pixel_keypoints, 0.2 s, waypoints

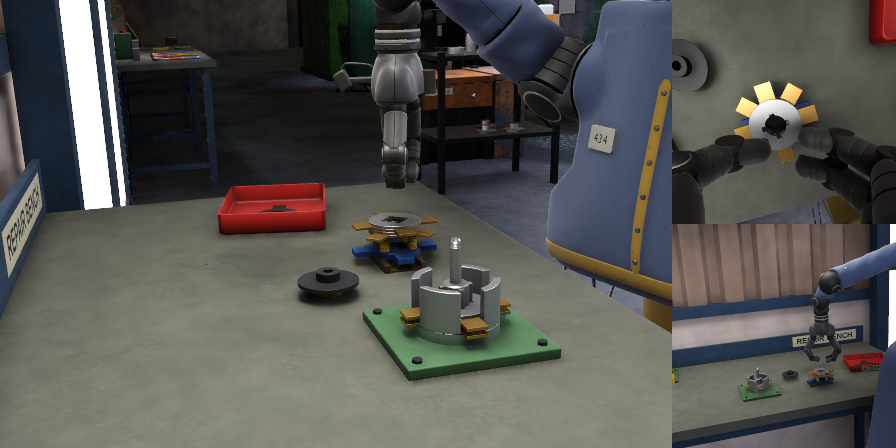R 86 -56 1085, 3 96 27, 15 -27 95, 24, tips 0 -24 159, 15 22 160, -15 22 161. Base. Camera 347, -4 -96 -27

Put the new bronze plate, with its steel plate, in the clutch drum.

R556320494561457492551446496t500500500i500500501m500500500 B500500499
